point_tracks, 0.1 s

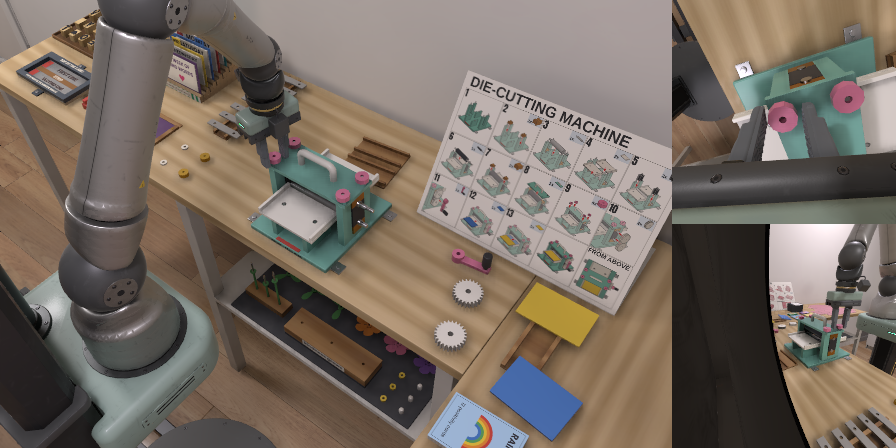R -119 -132 1251, 5 67 74, 78 -49 38, 33. Camera 981, -5 -67 -74
0: (265.7, 105.3, 1.162)
1: (262.4, 161.1, 1.240)
2: (284.8, 149.1, 1.261)

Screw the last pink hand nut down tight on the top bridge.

0: (265.7, 105.4, 1.162)
1: (267.6, 163.8, 1.235)
2: (279.6, 146.6, 1.267)
